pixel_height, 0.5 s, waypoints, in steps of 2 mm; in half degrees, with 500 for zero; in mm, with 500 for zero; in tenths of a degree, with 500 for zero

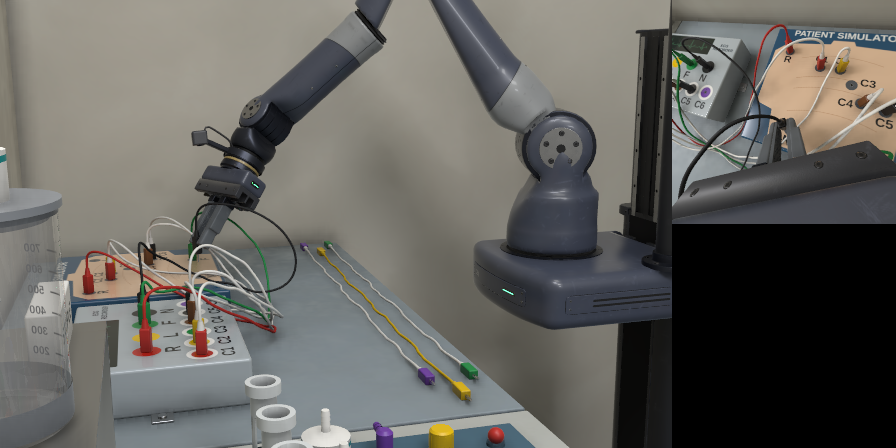R -215 277 1274, -44 79 -43, -69 0 72, 11. Base. Camera 1237, 0 20 98, 100 2 0

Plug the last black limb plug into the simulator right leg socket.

R201246474500500500489 B500500500
